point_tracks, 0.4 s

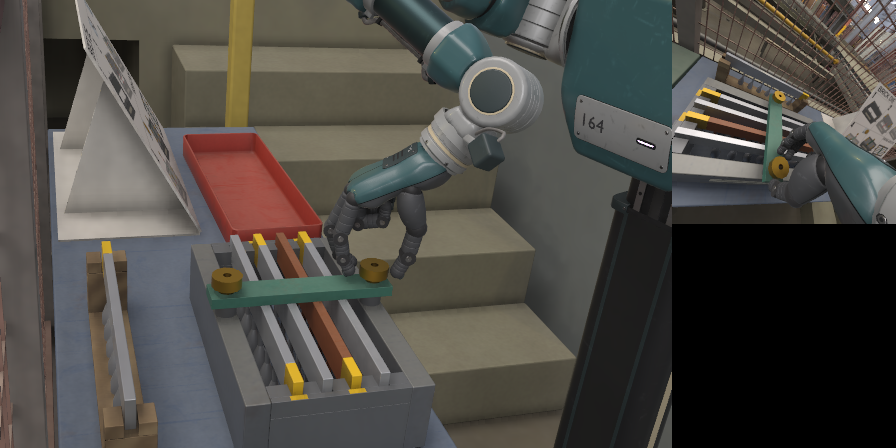R 40 42 920, -10 90 41, -99 -13 3, 36, tips 15 21 124, 23 73 126, 6 72 125, -10 41 61, -22 40 56. Base. Camera 549, 10 -90 -43
0: (386.6, 157.9, 0.870)
1: (398.5, 265.6, 0.919)
2: (346.6, 259.0, 0.921)
3: (0.015, 0.021, 0.124)
4: (0.023, 0.073, 0.126)
5: (0.006, 0.072, 0.125)
6: (-0.010, 0.041, 0.061)
7: (-0.022, 0.040, 0.056)
base: (0.000, 0.000, 0.000)

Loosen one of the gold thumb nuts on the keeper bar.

0: (388.4, 159.1, 0.869)
1: (388.3, 275.0, 0.899)
2: (361.0, 251.5, 0.942)
3: (0.016, 0.021, 0.124)
4: (0.024, 0.072, 0.126)
6: (-0.010, 0.040, 0.065)
7: (-0.021, 0.039, 0.059)
base: (0.000, 0.000, -0.001)
